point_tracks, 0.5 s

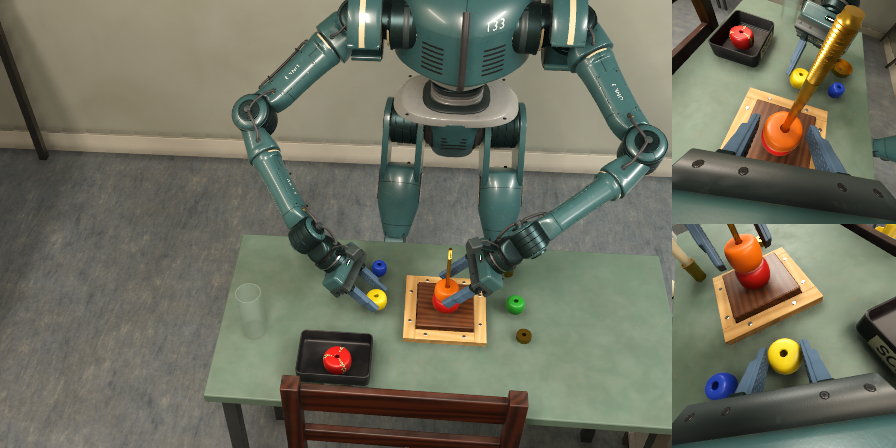R 87 158 1849, 71 64 29, -35 68 -64, 44. L 234 135 1789, -71 50 51, 1 -71 70, 65. Base. Camera 1464, -3 -70 -72
0: (335.8, 261.3, 1.814)
1: (379.8, 285.4, 1.870)
2: (370.3, 307.1, 1.829)
10: (492.6, 260.1, 1.728)
11: (445.0, 272.0, 1.818)
12: (448.6, 303.1, 1.759)
base: (0.000, 0.000, 0.000)

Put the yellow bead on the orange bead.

0: (335.4, 254.4, 1.798)
1: (379.2, 280.4, 1.851)
2: (371.0, 299.1, 1.816)
10: (502.2, 257.6, 1.722)
11: (454.0, 269.6, 1.813)
12: (457.9, 300.7, 1.753)
